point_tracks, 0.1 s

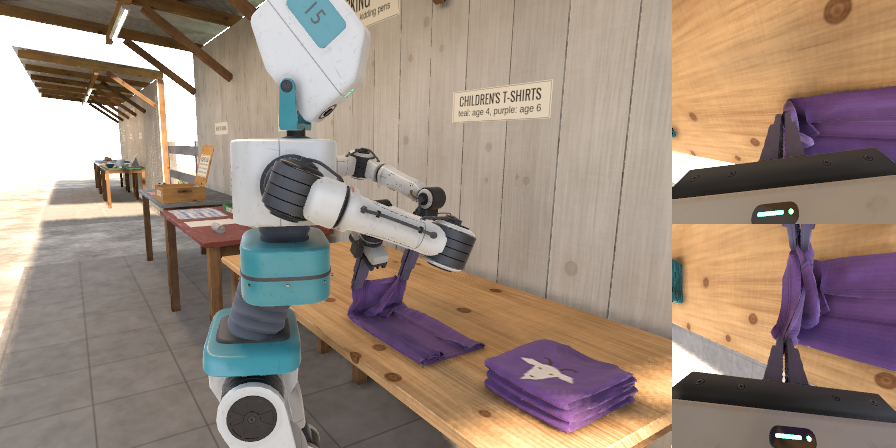R 61 166 1303, -18 76 63, 42 64 -65, 5. L 204 152 1383, -23 87 44, 42 50 -76, 5. Base. Camera 506, 0 -98 -18
0: (365.6, 251.2, 1.227)
1: (354.4, 278.4, 1.311)
2: (358.4, 284.7, 1.295)
10: (415.0, 239.7, 1.330)
11: (405.0, 276.0, 1.374)
12: (400.5, 271.1, 1.393)
base: (0.000, 0.000, 0.000)

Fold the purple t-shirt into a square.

0: (362.8, 250.2, 1.236)
1: (351.1, 277.6, 1.318)
2: (354.9, 283.3, 1.304)
10: (410.5, 238.6, 1.345)
11: (400.0, 274.5, 1.388)
12: (395.7, 270.0, 1.406)
base: (0.000, 0.000, -0.035)
